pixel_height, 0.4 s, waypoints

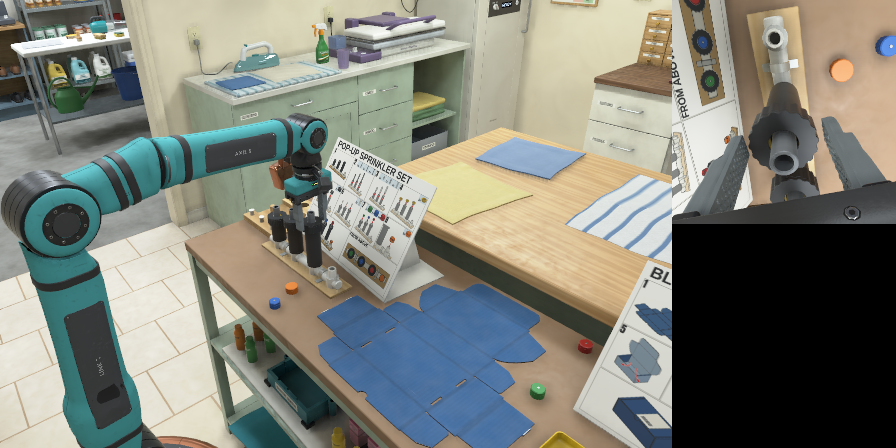R -89 629 1137, 0 100 0, -74 0 -67, 62. Base. Camera 793, -2 49 87, 100 4 0

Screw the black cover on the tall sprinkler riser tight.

R311219164499408500500 B500500500
